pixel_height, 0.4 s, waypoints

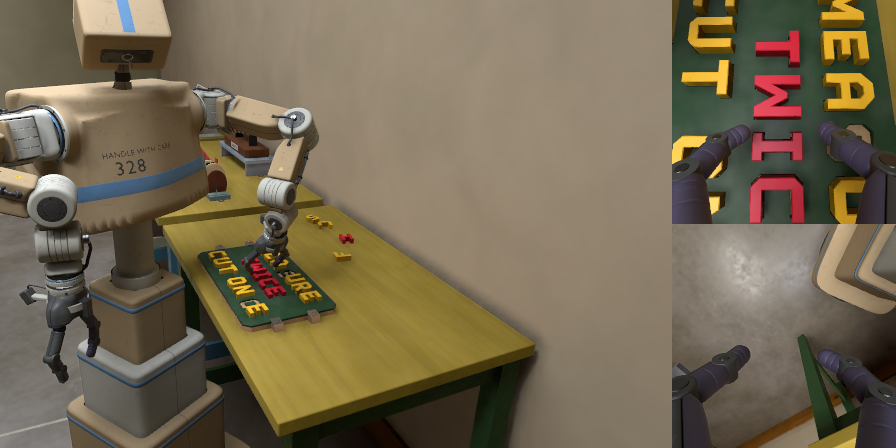R -434 600 814, 0 100 0, 21 0 98, 59, tips 0 -38 146, 0 37 146. L -172 668 1386, -25 84 49, 87 -2 49, 59, tips 0 38 146, 0 -37 146. Base. Camera 701, 2 36 93, 100 -5 0

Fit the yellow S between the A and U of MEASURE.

R077360102500500500501t500500500i500501500 L278243046497454470500t500500500i500500500 B500500500
